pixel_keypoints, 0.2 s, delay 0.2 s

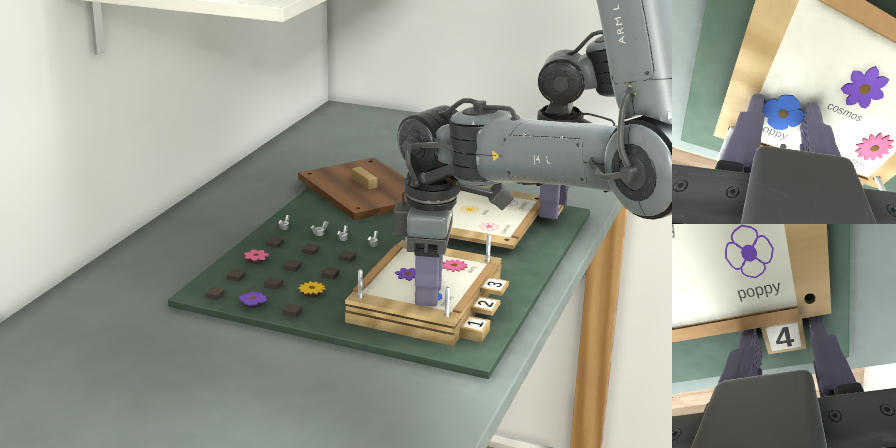R 343 -31 1765, 0 91 41, 42 -38 83, 44. L 121 84 1459, 1 91 41, 19 -41 89, 35. Base. Camera 737, -1 -91 -41

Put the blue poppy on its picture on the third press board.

R720362500711477505718461495 L593468500594576504587613495 B500500500
